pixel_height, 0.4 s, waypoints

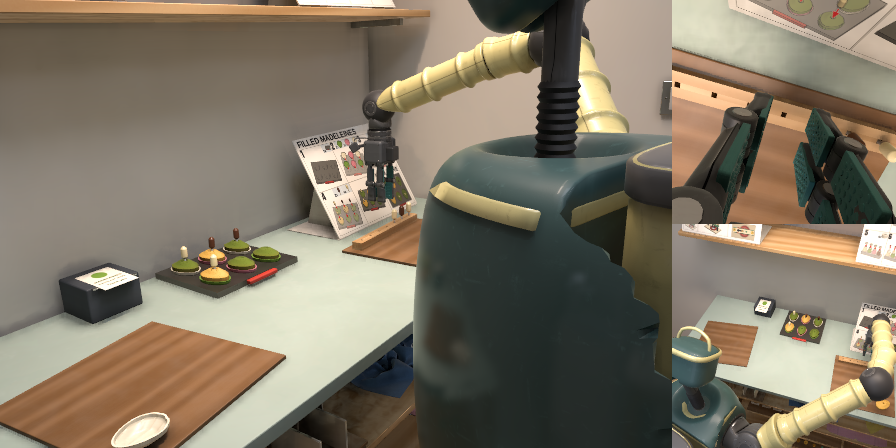R 103 391 1552, 0 100 0, 57 0 82, 30. Base. Camera 514, -1 29 96, 100 5 0

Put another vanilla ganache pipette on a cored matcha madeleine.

R393195107500500500500 B500500500
